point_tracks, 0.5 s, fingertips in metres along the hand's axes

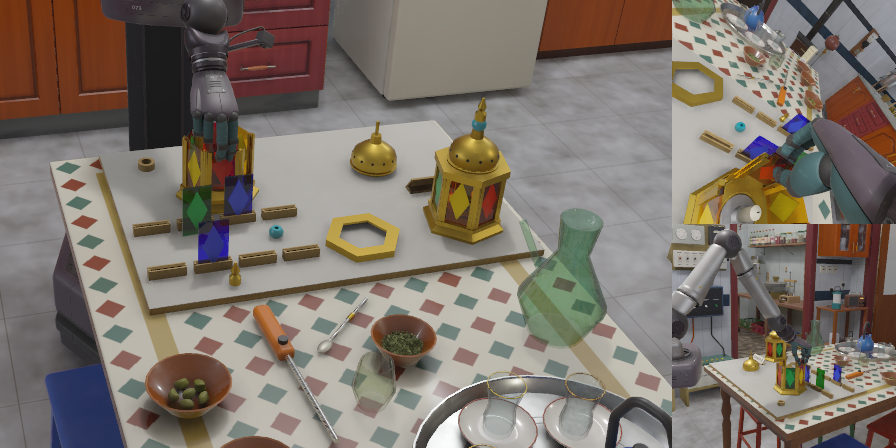R -191 -122 1797, -6 88 47, 26 47 -84, 0, tips 15 39 124, 24 52 125, 6 52 125, -10 43 56, -22 41 51. Camera 1039, 8 -83 -55
0: (223.3, 85.0, 1.741)
1: (221.6, 149.0, 1.806)
2: (223.6, 153.8, 1.789)
3 thumb: (0.015, 0.039, 0.124)
4 index: (0.024, 0.052, 0.125)
5 middle: (0.006, 0.052, 0.125)
6 ring: (-0.010, 0.043, 0.056)
7 little: (-0.022, 0.041, 0.051)

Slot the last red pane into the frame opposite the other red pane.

0: (223.1, 93.7, 1.750)
1: (221.0, 156.2, 1.818)
2: (223.8, 163.0, 1.794)
3 thumb: (0.015, 0.033, 0.124)
4 index: (0.024, 0.058, 0.125)
5 middle: (0.007, 0.058, 0.125)
6 ring: (-0.010, 0.043, 0.055)
7 little: (-0.021, 0.041, 0.051)
